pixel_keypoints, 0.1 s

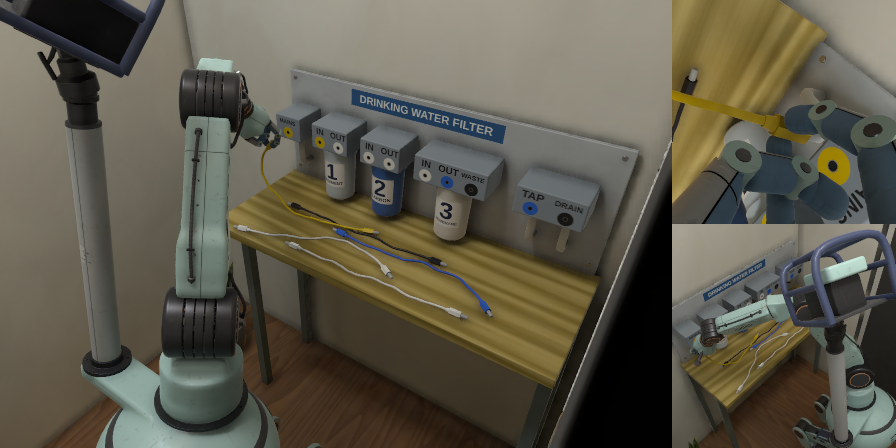R -184 -219 1423, 31 43 85, 47 -85 25, 19, tips 0 29 101, 12 3 143, -11 2 143. Base. Camera 821, -1 -81 -58

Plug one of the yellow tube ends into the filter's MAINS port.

R414339499431384500435374498t500500500i487498493m514498493
